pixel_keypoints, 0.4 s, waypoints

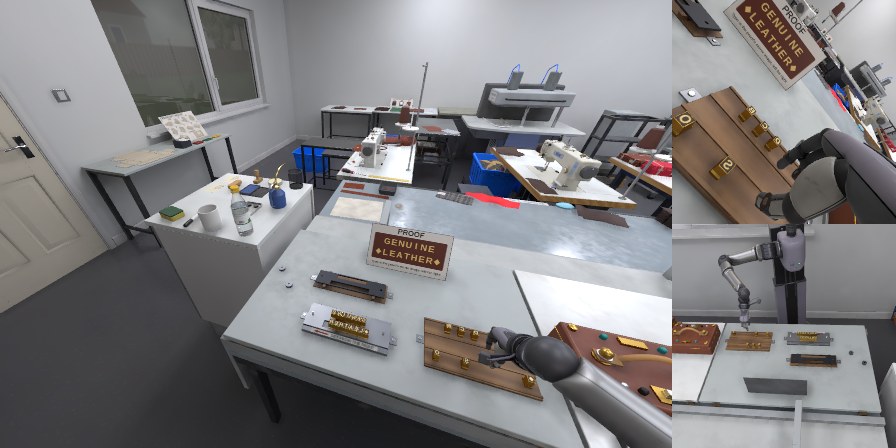R 376 317 573, 0 83 56, 31 -53 79, 20, tips 13 17 105, 13 62 105, 5 37 62, -8 33 55. Base. Camera 671, 0 -83 -56

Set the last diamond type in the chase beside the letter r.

R728679465703731473698710464t500500500i500500500m500500500r500500499 B500500500
